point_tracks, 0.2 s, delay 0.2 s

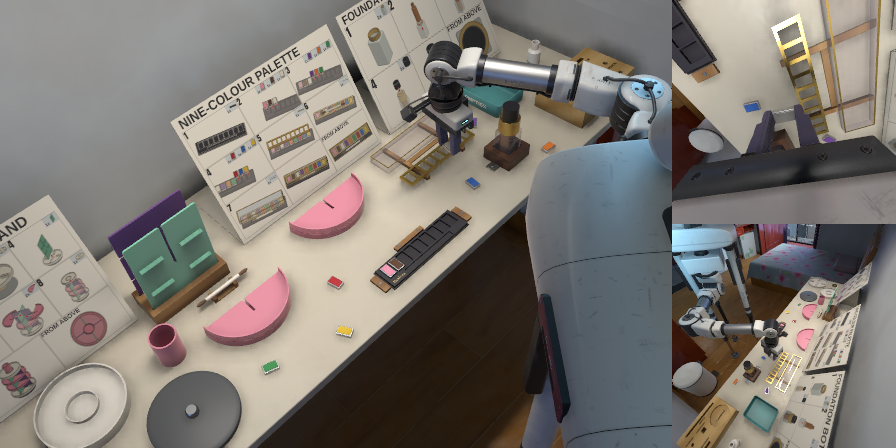R 245 -173 1499, 17 60 78, -56 -59 58, 29. Base. Camera 1909, -11 -65 -75
0: (445.4, 102.0, 1.406)
1: (455.7, 149.0, 1.485)
2: (440.9, 137.2, 1.513)
base: (0.000, 0.000, 0.000)

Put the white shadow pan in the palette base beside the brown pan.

0: (424.4, 139.8, 1.360)
1: (435.2, 184.8, 1.442)
2: (421.8, 174.5, 1.465)
